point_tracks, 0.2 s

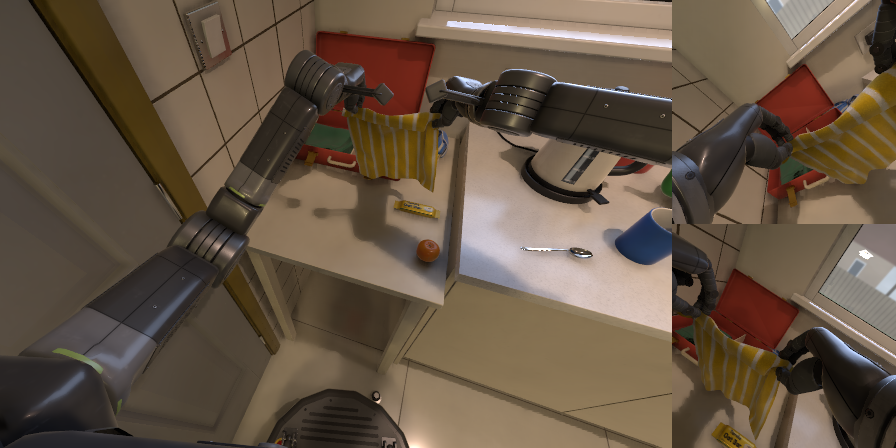R 213 -217 581, -14 23 96, 12 -96 25, 0, tips 16 43 121, 23 56 124, 6 54 124, -10 43 56, -22 42 51. L 42 -263 621, 15 23 96, -28 94 -18, 0, tips 17 -43 122, 23 -56 125, 6 -56 124, -10 -43 56, -22 -42 51. Base. Head 4 49. Camera 1407, 0 -64 -77
0: (470.2, 78.2, 0.466)
1: (435.5, 124.5, 0.579)
2: (435.8, 116.3, 0.584)
3: (0.016, 0.043, 0.121)
4: (0.023, 0.056, 0.124)
5: (0.006, 0.054, 0.124)
6: (-0.010, 0.043, 0.056)
7: (-0.022, 0.042, 0.051)
10: (347.7, 64.8, 0.505)
11: (352.4, 110.2, 0.619)
12: (354.8, 102.5, 0.622)
13: (0.017, -0.043, 0.122)
14: (0.023, -0.056, 0.125)
15: (0.006, -0.056, 0.124)
16: (-0.010, -0.043, 0.056)
17: (-0.022, -0.042, 0.051)
base: (0.000, 0.000, 0.000)
head: (0.077, 0.856)

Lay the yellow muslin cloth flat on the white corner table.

0: (457.6, 77.2, 0.474)
1: (426.0, 122.7, 0.587)
2: (426.2, 114.6, 0.592)
3: (0.016, 0.051, 0.118)
4: (0.022, 0.051, 0.122)
5: (0.006, 0.050, 0.121)
6: (-0.010, 0.044, 0.056)
10: (338.0, 63.5, 0.513)
11: (343.9, 109.2, 0.627)
12: (346.3, 101.7, 0.630)
13: (0.017, -0.053, 0.118)
14: (0.023, -0.051, 0.123)
15: (0.005, -0.051, 0.121)
base: (0.000, 0.000, 0.001)
